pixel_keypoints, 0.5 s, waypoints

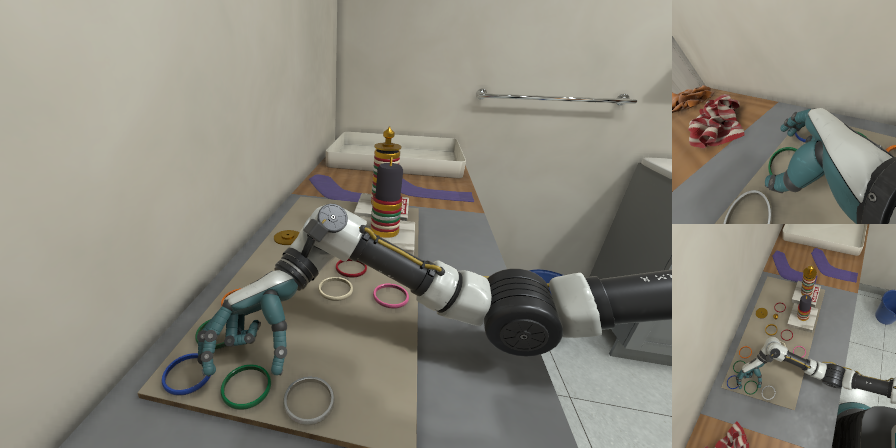R -125 191 462, 0 91 -41, -99 -6 -14, 74, tips 15 3 124, 24 91 126, 6 91 125, -10 41 66, -21 39 60. Base. Camera 438, 2 -89 -45

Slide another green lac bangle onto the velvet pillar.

R418595521444722523372722523t500500500i500500500m500500500r500500500l500500500 B500500500
